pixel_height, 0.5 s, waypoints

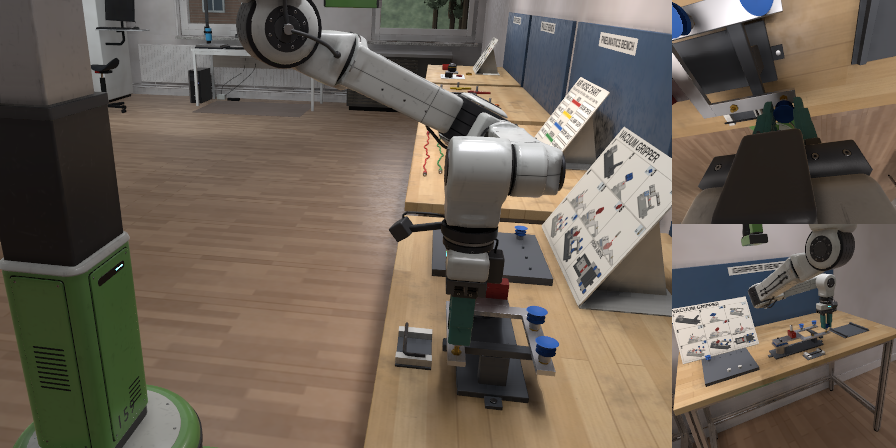R 173 410 682, 0 100 0, -17 0 -99, 28. Base. Camera 528, 1 36 93, 100 -2 0

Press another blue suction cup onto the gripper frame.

R458332110500500500472 B500500500
